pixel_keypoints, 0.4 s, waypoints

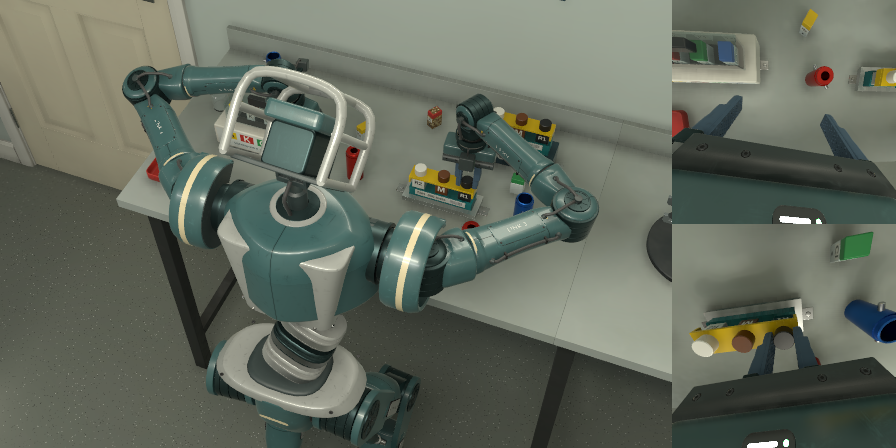R 292 -96 1993, 4 64 77, 95 22 -23, 26. L -69 -209 1988, 22 41 89, 82 41 -39, 110. Base. Camera 2424, -5 -64 -77

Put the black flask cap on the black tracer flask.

R633379500625425504634444497 L454316500 B500500500
